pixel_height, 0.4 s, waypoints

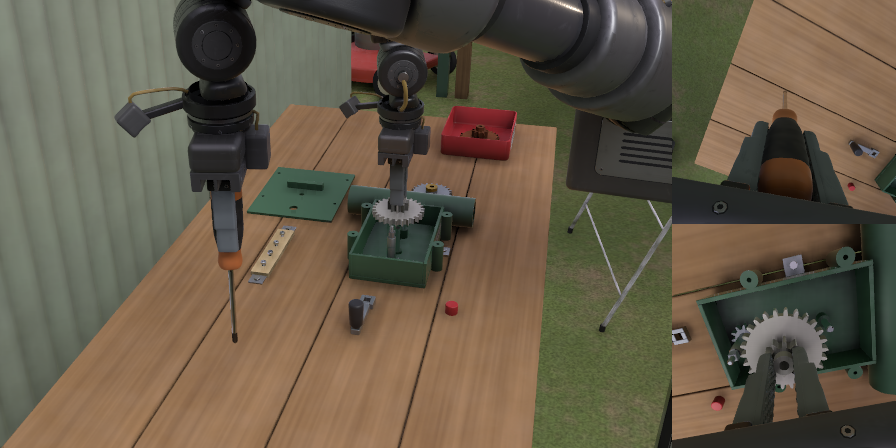R 92 605 1167, 0 100 0, 24 0 97, 17. L -114 429 747, 0 100 0, 3 0 100, 29. Base. Camera 721, -1 49 87, 100 1 0

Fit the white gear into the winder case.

R397205094500500501483 L230228293500500500472 B500500500
